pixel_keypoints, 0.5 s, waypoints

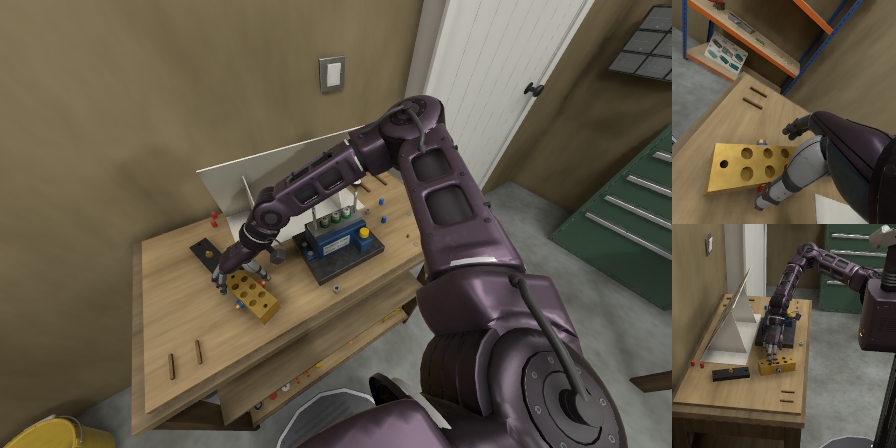R -200 130 496, 2 74 67, -96 21 -20, 81, tips 12 -7 104, 20 86 105, 6 86 105, -9 34 56, -18 33 50. Base. Head -32 47. Camera 539, 0 -68 -73

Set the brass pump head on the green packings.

R390531481428593448388577528t500500500i500500500m500500500r500499500l500500500 B500500500
